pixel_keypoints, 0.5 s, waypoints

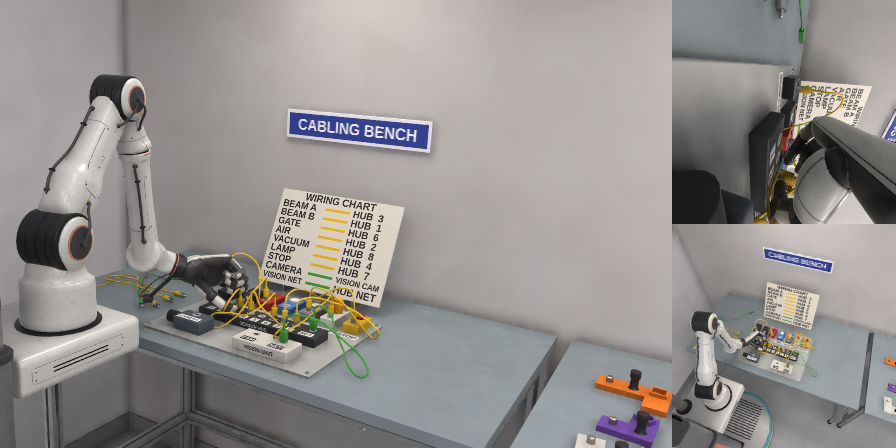R -248 222 1767, 78 60 -15, 34 -22 91, 15, tips 25 41 155, 24 93 156, 9 62 104, -14 58 89, -31 56 80. Base. Camera 671, 6 -97 -22

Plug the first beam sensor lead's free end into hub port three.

R374578500404623497411616502t500498500i500498500m500500502r500500504l501500504 B500500500
